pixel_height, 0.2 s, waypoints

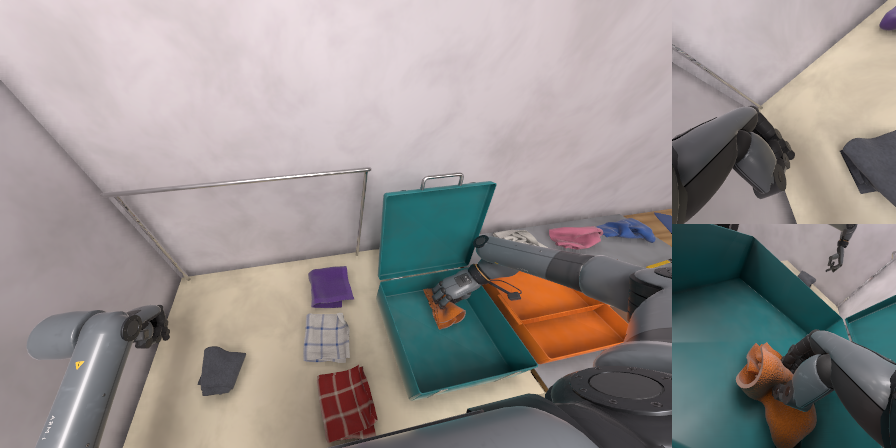R 371 719 344, -3 100 0, -98 -3 -18, 15, tips 17 32 123, 25 63 125, 6 64 125, -14 59 121. L -448 615 203, 4 98 -20, 18 -20 -96, 0, tips 23 -44 81, 24 -48 124, 6 -44 75, -13 -40 67. Base. Head -10 45. Camera 757, 0 71 71, 100 0 0

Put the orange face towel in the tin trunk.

R446303031501500498486t501515496i499491497m500495499r500499500 L162336142500500500500t500500500i500500501m500500500r500500500 B500500500
